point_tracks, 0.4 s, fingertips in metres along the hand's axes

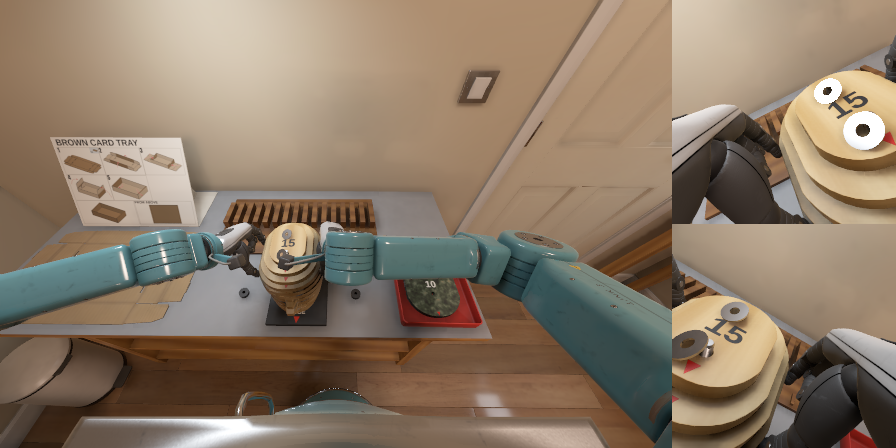R -33 75 524, -23 59 77, 8 -78 62, 39, tips 6 10 124, 13 85 125, 6 44 73. L -176 76 530, 32 58 75, 5 78 -63, 45, tips 7 -6 124, 12 -90 125, 6 -43 72. Base. Head 0 49. Camera 621, 0 -66 -75
0: (332.4, 225.1, 0.431)
1: (319.5, 266.2, 0.506)
2: (322.5, 244.4, 0.542)
3 thumb: (0.006, 0.010, 0.124)
4 index: (0.013, 0.085, 0.125)
5 middle: (0.006, 0.044, 0.073)
10: (226.1, 226.3, 0.441)
11: (258.5, 267.7, 0.510)
12: (262.8, 243.8, 0.551)
13 thumb: (0.007, -0.006, 0.124)
14 index: (0.012, -0.090, 0.125)
15 middle: (0.006, -0.043, 0.072)
base: (0.000, 0.000, 0.000)
head: (0.000, 0.850)

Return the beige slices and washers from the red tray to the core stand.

0: (331.9, 227.3, 0.439)
1: (317.0, 267.8, 0.511)
2: (320.0, 246.8, 0.548)
3 thumb: (0.015, 0.011, 0.125)
4 index: (0.016, 0.083, 0.126)
10: (232.7, 226.6, 0.445)
11: (263.2, 268.5, 0.512)
12: (267.6, 245.5, 0.553)
13 thumb: (0.016, -0.007, 0.125)
14 index: (0.015, -0.087, 0.126)
